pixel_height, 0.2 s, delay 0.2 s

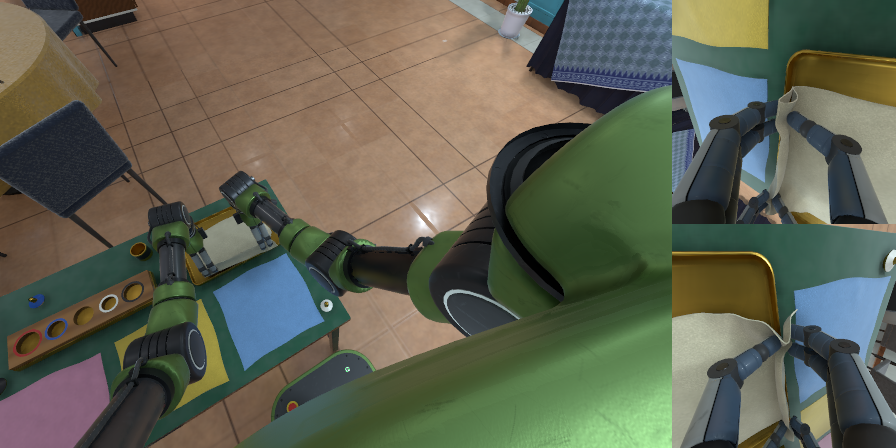R -224 854 422, 24 88 -40, 46 -47 -75, 5, tips 0 -11 144, 12 11 146, -12 11 146. L -378 856 337, 24 88 -40, -46 47 75, 5, tips 0 12 144, 12 -10 146, -12 -10 146. Base. Head -32 60. Camera 902, 0 87 50, 100 0 0

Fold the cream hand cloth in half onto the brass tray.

R264242048500500500551t500474501i500525501m500525501 L209267046500500500550t500525501i500474501m500475501 B500500500 E501500
